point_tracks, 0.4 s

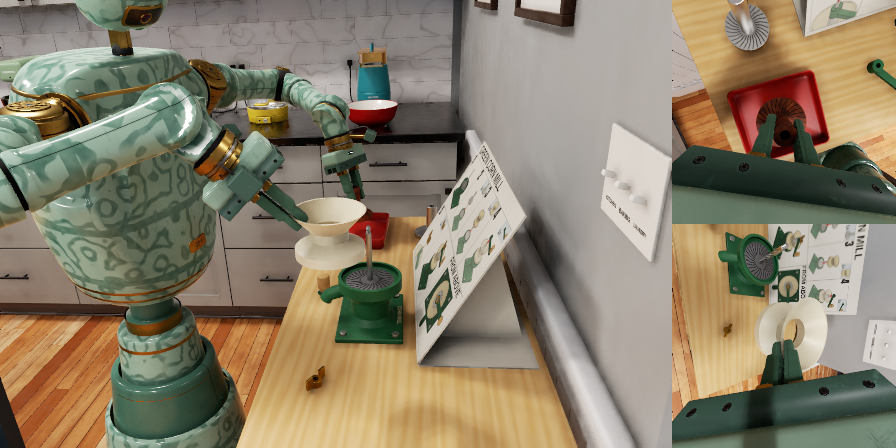R -56 -8 762, 71 59 39, 68 -72 -14, 4. L 49 -68 1344, 30 94 18, -62 33 -71, 24. Base. Camera 567, -5 -92 -39
0: (227.8, 163.2, 0.715)
1: (289.6, 223.6, 0.763)
2: (300.8, 211.3, 0.760)
10: (340.5, 148.4, 1.322)
11: (349.5, 197.9, 1.328)
12: (360.1, 192.7, 1.359)
base: (0.000, 0.000, 0.000)

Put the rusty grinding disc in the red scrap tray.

0: (227.2, 163.4, 0.714)
1: (290.2, 222.6, 0.762)
2: (299.8, 212.1, 0.760)
10: (340.3, 150.3, 1.325)
11: (350.5, 199.1, 1.334)
12: (358.6, 195.0, 1.359)
